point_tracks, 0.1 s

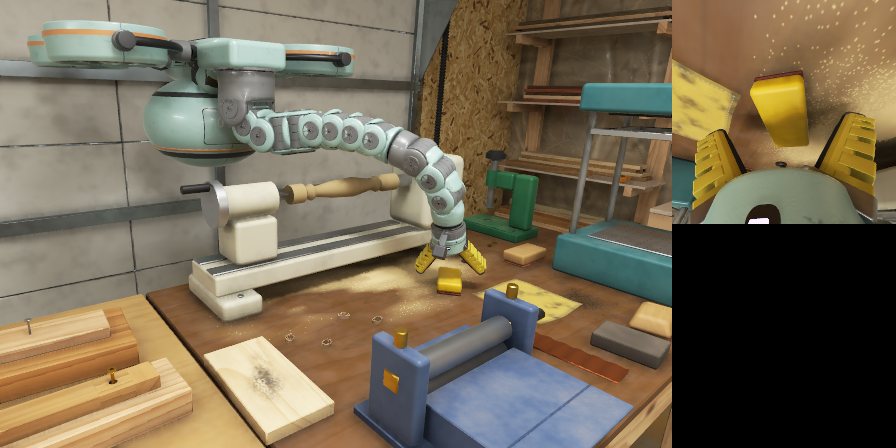R 250 102 994, 16 86 48, -96 1 29, 87. Camera 405, 3 -96 -28
0: (447.0, 222.2, 0.936)
1: (474.8, 270.1, 0.978)
2: (424.4, 269.3, 1.009)

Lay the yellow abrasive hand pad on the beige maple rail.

0: (445.4, 228.1, 0.941)
1: (474.2, 275.3, 0.981)
2: (423.9, 275.1, 1.013)
